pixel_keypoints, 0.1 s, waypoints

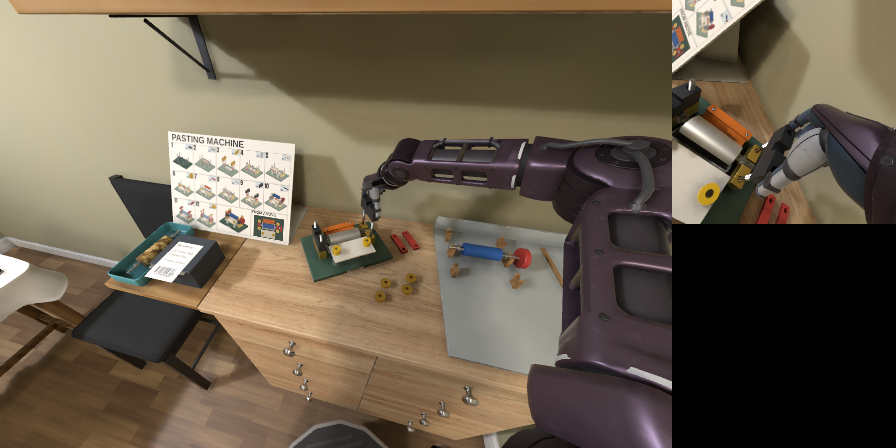R 94 -54 616, 0 73 68, -32 -65 69, 54, tips 12 -7 104, 12 81 106, 5 37 53, -8 35 47, -18 35 43. Base. Camera 527, 0 -73 -68

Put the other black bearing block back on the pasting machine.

R538414507537481515529463498t500517503i500484502m500500500r500501499l501499501 B500500500
